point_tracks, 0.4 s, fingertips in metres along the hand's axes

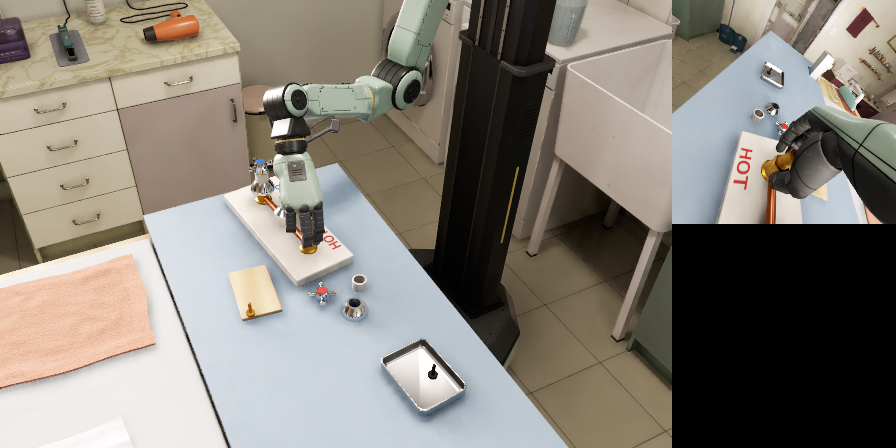R -56 13 1346, 0 76 65, 19 64 -74, 32, tips 20 30 149, 31 82 150, 9 82 150, -13 49 80. Base. Camera 957, 0 -76 -65
0: (306.0, 182.5, 1.268)
1: (305.7, 221.0, 1.366)
2: (309.8, 237.5, 1.327)
3 thumb: (0.020, 0.030, 0.149)
4 index: (0.031, 0.082, 0.150)
5 middle: (0.009, 0.082, 0.150)
6 ring: (-0.013, 0.049, 0.080)
base: (0.000, 0.000, 0.000)

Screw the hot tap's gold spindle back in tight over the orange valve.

0: (305.4, 181.9, 1.267)
1: (301.5, 221.6, 1.362)
2: (313.0, 236.1, 1.328)
3 thumb: (0.019, 0.031, 0.149)
4 index: (0.030, 0.082, 0.150)
5 middle: (0.008, 0.081, 0.150)
